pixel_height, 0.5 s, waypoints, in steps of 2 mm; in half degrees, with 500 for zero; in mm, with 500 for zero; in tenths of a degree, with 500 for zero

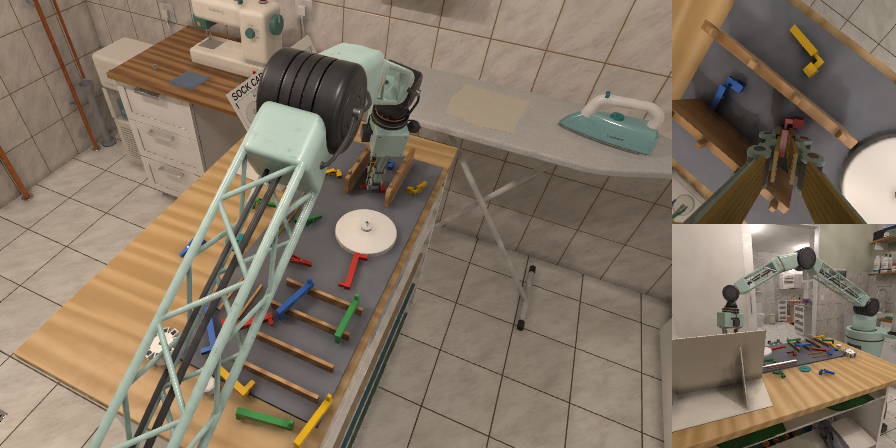R 134 846 999, -6 98 17, 9 17 -98, 9. Base. Camera 1726, 2 72 70, 100 -3 0

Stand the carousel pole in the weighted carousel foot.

R374163474500500501491 B500500500
